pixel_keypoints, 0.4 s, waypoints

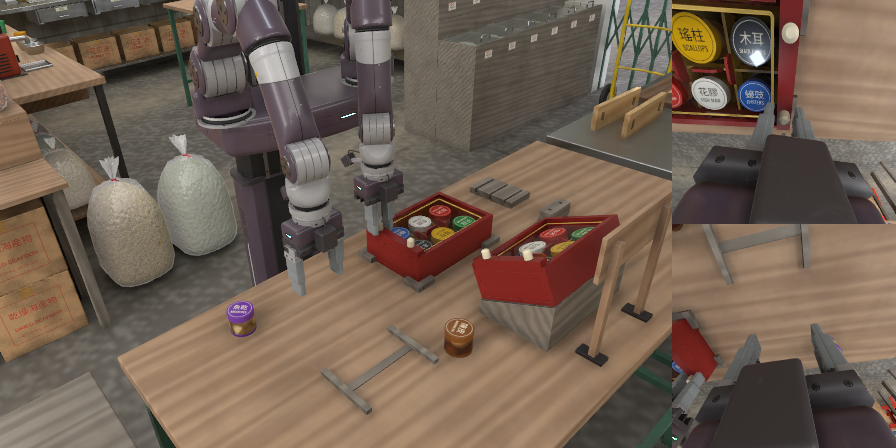R -32 92 982, 7 85 53, -77 38 -52, 74. L 96 3 1208, 8 86 51, -84 33 -42, 28. Base. Camera 731, -7 -85 -52

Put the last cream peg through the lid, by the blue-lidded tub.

R475489501501559500460593500 L541417493534498494552487494 B500500500
